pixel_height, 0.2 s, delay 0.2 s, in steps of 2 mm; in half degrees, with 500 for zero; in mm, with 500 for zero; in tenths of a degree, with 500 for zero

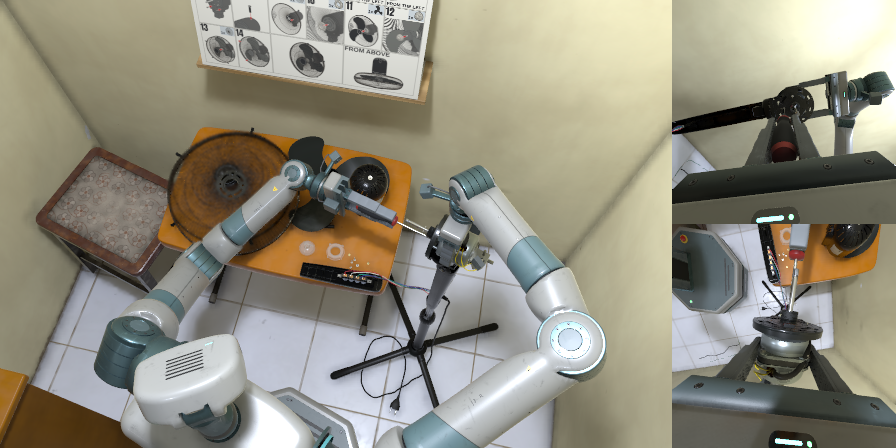R 231 1275 563, 2 100 -1, 52 0 86, 81. L 90 1305 645, 87 -3 -49, -5 -100 -3, 30. Base. Camera 2259, -3 90 44, 100 3 0

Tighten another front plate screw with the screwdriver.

R454244492500500500490 L388217477405503554490 B500500500
